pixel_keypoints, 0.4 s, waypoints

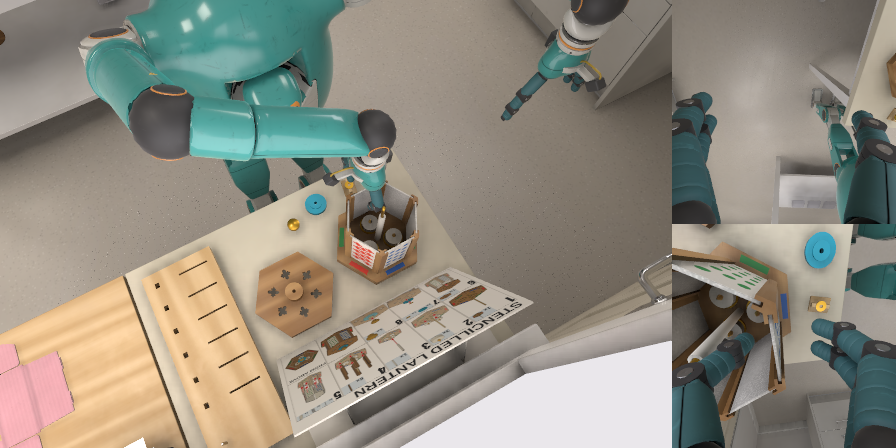R 55 -70 974, -1 30 96, -44 -86 26, 54, tips 0 -37 145, 12 34 146, -12 34 146. L 385 -239 916, 3 36 93, -88 45 -14, 126, tips 0 75 145, 12 -74 147, -12 -74 147. Base. Camera 1885, -3 -36 -93

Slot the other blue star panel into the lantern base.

R531405481535469483517419485t500499501i500500500m500500500 L728244500 B500500500
